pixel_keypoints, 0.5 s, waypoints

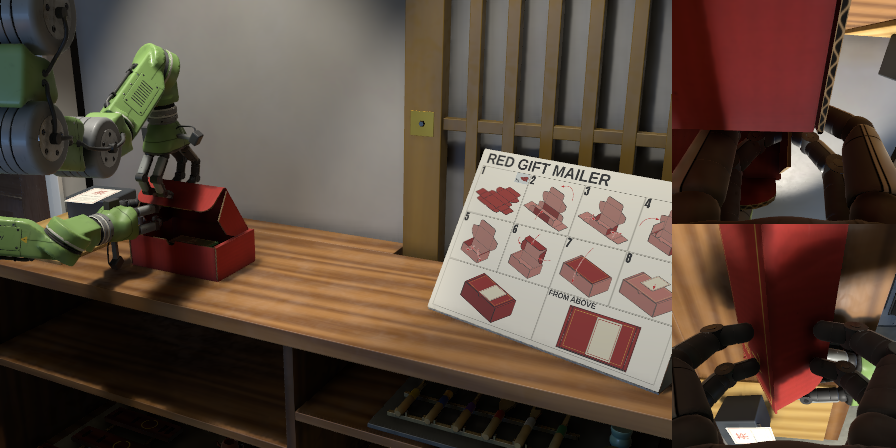R -328 -62 1580, 5 92 38, -46 36 -81, 47, tips 18 -31 131, 18 31 131, -18 31 131, -18 -31 131. L -383 -27 1637, 44 -23 87, -90 -9 43, 0, tips 19 10 144, 18 -4 145, -18 -7 144, -18 6 145. Base. Camera 572, -2 -95 -31

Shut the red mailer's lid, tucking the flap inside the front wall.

R329368500348445502326463499t500500501i500500501m500500501r500500500 L278499500312478501322480499t500505500i500495501m500495501r500505501 B500500500
